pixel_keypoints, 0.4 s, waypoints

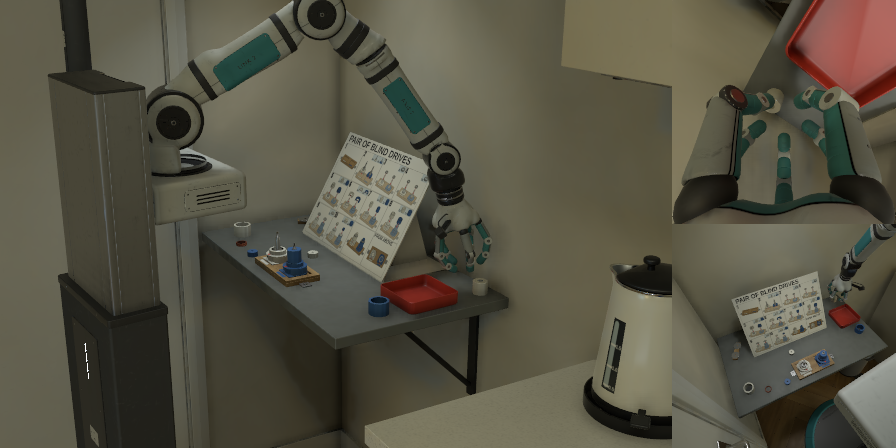R 289 83 2043, 25 90 36, -19 -32 93, 48, tips 0 -32 146, 31 -10 146, 19 26 147, -19 26 146, -31 -10 147. Base. Camera 792, -1 -95 -31

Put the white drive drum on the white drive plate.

R628489501646569500633553502t500500500i501500500m500500500r499501500l500500500 B500500500
